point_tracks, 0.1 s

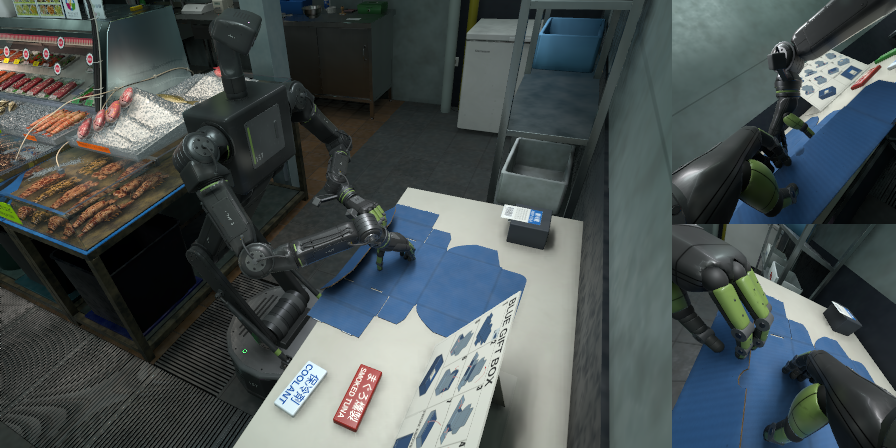R 169 111 1251, 4 75 66, 84 -38 39, 77, tips 13 3 125, 21 95 126, 3 95 125, -12 97 122, -28 98 106. L 116 35 1302, 43 90 8, -43 13 89, 27, tips 15 -24 123, 21 -62 124, 4 -68 125, -13 -66 122, -28 -68 109. Base. Camera 870, -7 -80 -60
0: (392.2, 230.1, 1.173)
1: (377.6, 265.9, 1.233)
2: (402.5, 252.7, 1.270)
3: (0.013, 0.003, 0.125)
4: (0.021, 0.095, 0.126)
5: (0.003, 0.095, 0.125)
6: (-0.012, 0.097, 0.122)
7: (-0.028, 0.098, 0.106)
10: (355.3, 199.8, 1.292)
11: (367.7, 234.7, 1.323)
12: (375.2, 233.2, 1.281)
13: (0.015, -0.024, 0.123)
14: (0.021, -0.062, 0.124)
15: (0.004, -0.068, 0.125)
16: (-0.013, -0.066, 0.122)
17: (-0.028, -0.068, 0.109)
base: (0.000, 0.000, 0.000)

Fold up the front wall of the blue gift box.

0: (391.5, 232.6, 1.177)
1: (375.6, 268.4, 1.236)
2: (402.0, 254.6, 1.276)
3: (0.015, -0.001, 0.125)
5: (0.004, 0.095, 0.125)
7: (-0.027, 0.097, 0.106)
10: (356.4, 201.8, 1.294)
11: (369.9, 236.4, 1.318)
12: (375.1, 235.5, 1.290)
13: (0.016, -0.025, 0.123)
14: (0.021, -0.060, 0.124)
15: (0.004, -0.064, 0.124)
16: (-0.012, -0.060, 0.122)
17: (-0.028, -0.062, 0.109)
